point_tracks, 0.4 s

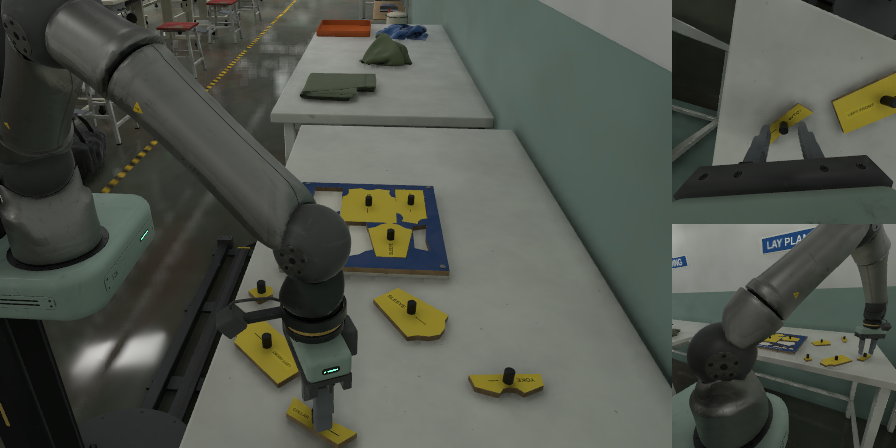R -23 213 644, 0 87 49, -33 -46 82, 38. Base. Camera 541, 0 -87 -49
0: (313.2, 324.4, 0.585)
1: (323.2, 422.7, 0.619)
2: (308.4, 386.2, 0.668)
base: (0.000, 0.000, 0.000)

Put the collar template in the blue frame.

0: (313.4, 333.4, 0.591)
1: (323.3, 430.3, 0.626)
2: (308.6, 393.6, 0.674)
